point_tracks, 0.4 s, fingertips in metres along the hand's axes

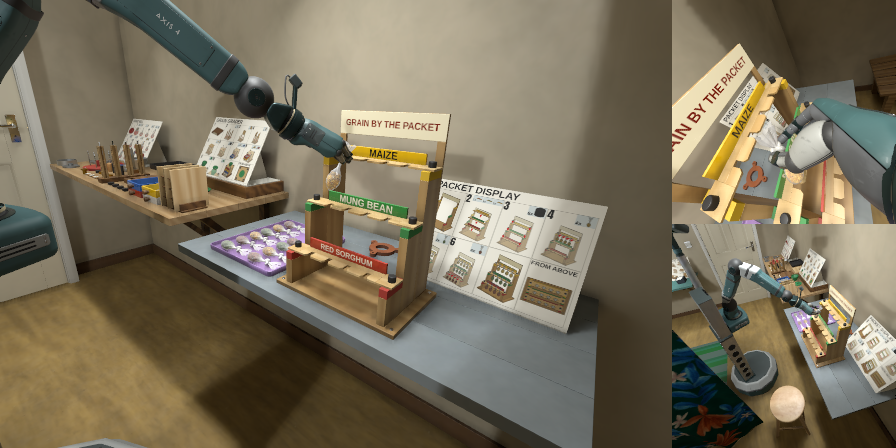R 13 -159 769, 37 21 90, 76 49 -43, 8, tips 15 31 124, 15 63 126, 6 44 63. Base. Camera 446, 4 -94 -33
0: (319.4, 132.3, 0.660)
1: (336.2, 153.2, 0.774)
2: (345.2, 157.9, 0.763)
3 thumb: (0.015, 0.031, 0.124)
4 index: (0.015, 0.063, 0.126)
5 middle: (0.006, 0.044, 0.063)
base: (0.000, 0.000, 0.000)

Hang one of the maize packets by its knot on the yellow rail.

0: (347.2, 137.6, 0.646)
1: (368.6, 153.9, 0.753)
2: (376.3, 155.0, 0.743)
3 thumb: (0.016, 0.040, 0.121)
4 index: (0.017, 0.054, 0.122)
5 middle: (0.006, 0.045, 0.063)
